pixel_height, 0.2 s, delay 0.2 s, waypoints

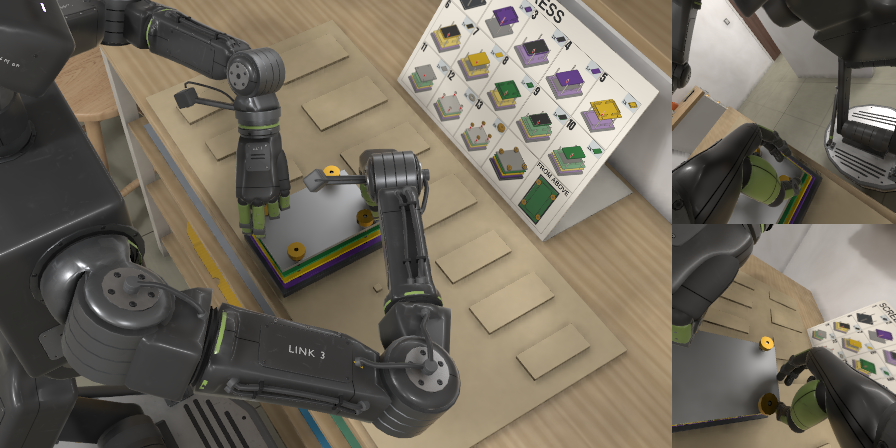R 51 1097 823, -1 100 0, -3 0 100, 28, tips 9 28 123, 24 71 126, 7 72 125, -10 40 66, -21 39 59. L -127 1098 803, 0 100 1, -4 -1 100, 33, tips 20 -24 125, 24 -71 126, 6 -71 126, -10 -40 66, -21 -39 60. Base. Camera 1191, 0 81 58, 100 0 0

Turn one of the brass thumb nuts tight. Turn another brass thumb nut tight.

R358208092500500500512t507488502m500500500r500499499l499500500 L268210094500499500505t496505500i500500500m500500500l500500500 B500500500
